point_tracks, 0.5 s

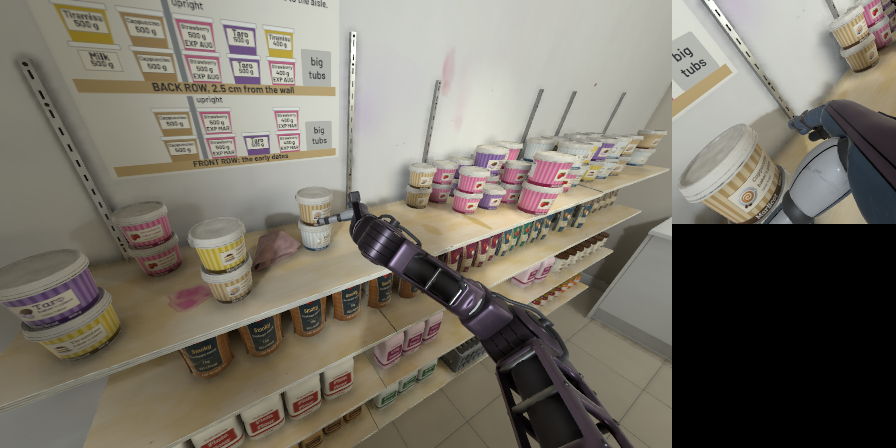R 0 -29 554, -76 -7 65, 62 -37 69, 81, tips 13 -20 99, 17 96 101, 3 99 100, -10 99 97, -24 96 80. Base. Head -11 28. Camera 1688, 0 -88 -47
0: (378.1, 213.3, 0.476)
1: (321.4, 218.4, 0.519)
2: (347.0, 204.8, 0.589)
3: (0.013, -0.020, 0.099)
4: (0.017, 0.096, 0.101)
5: (0.003, 0.099, 0.100)
6: (-0.010, 0.099, 0.097)
7: (-0.024, 0.096, 0.080)
base: (0.000, 0.000, 0.000)
head: (-0.191, 0.488)

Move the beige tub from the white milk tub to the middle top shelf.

0: (362.2, 209.8, 0.516)
1: (310.6, 213.5, 0.558)
2: (335.9, 201.4, 0.628)
3: (0.013, -0.019, 0.098)
4: (0.017, 0.099, 0.099)
7: (-0.023, 0.096, 0.080)
head: (-0.189, 0.488)
